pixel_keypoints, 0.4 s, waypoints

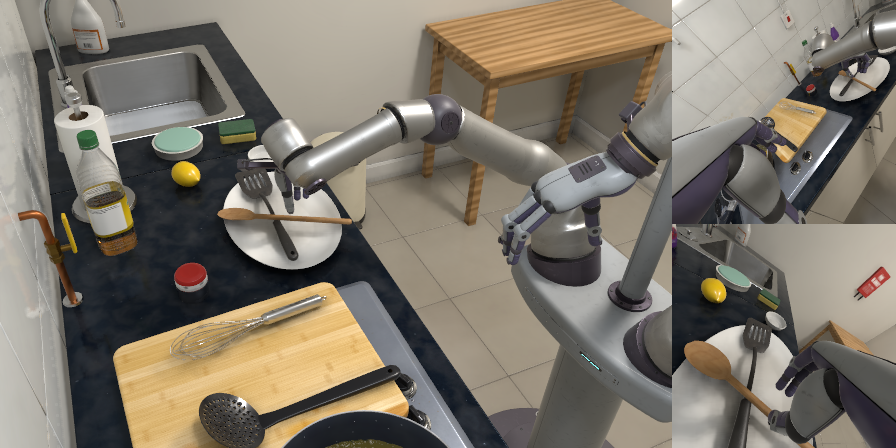R -96 -50 1374, 3 77 63, 2 -63 77, 28, tips 17 29 136, 24 74 138, 5 74 138, -14 75 134. L 305 22 905, 1 78 63, 100 -4 4, 106, tips 17 12 136, 28 -115 137, 6 -116 138, -18 -116 134. Camera 1810, -1 -78 -63

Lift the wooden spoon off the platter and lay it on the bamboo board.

R450413513453490515454473510t500504501i499495500m500495500r501494500 L732417500
